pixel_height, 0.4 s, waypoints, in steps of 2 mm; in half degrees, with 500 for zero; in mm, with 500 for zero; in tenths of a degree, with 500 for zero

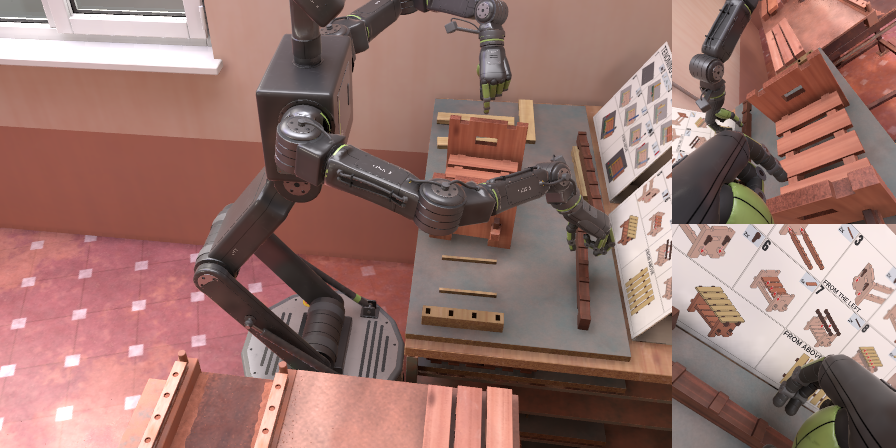R 521 1093 1165, 0 100 0, 97 0 -23, 35, tips 15 22 125, 24 72 125, 6 72 125, -10 40 66, -21 39 60. L 342 940 1557, 1 100 0, 1 0 100, 29, tips 14 -18 123, 15 -79 126, 6 -45 63, -10 -43 56, -22 -42 51. Base. Camera 1972, -3 65 76, 100 4 0

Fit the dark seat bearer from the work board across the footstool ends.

R582264412501500500501t500500500i500500500m500500500l500500500 L484101516500500500499t500500500i500500500m500500500r500501500l500500500 B500500500
